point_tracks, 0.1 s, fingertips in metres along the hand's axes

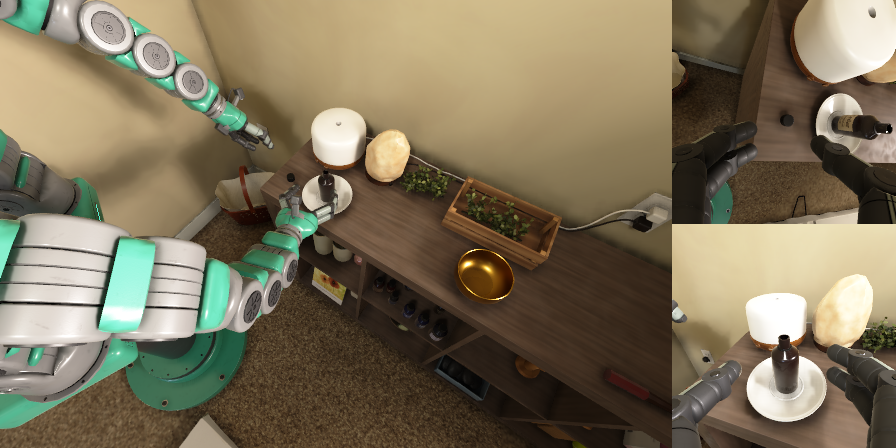R -55 -76 759, 29 -65 70, 95 24 -18, 79, tips 0 -49 145, 12 48 146, -12 48 147. L -209 -222 845, 49 35 80, 79 20 -57, 49, tips 0 34 146, 12 -33 147, -12 -33 147. Camera 1127, -2 -51 -86
0: (294.1, 224.1, 0.675)
1: (294.2, 188.0, 0.768)
2: (331.9, 197.0, 0.750)
3 thumb: (0.000, -0.049, 0.145)
4 index: (0.012, 0.048, 0.146)
5 middle: (-0.012, 0.048, 0.147)
10: (226.0, 115.5, 0.749)
11: (267.9, 143.5, 0.825)
12: (251.6, 142.2, 0.865)
13 thumb: (0.000, 0.034, 0.146)
14 index: (0.012, -0.033, 0.147)
15 middle: (-0.012, -0.033, 0.147)

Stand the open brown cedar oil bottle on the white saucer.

done
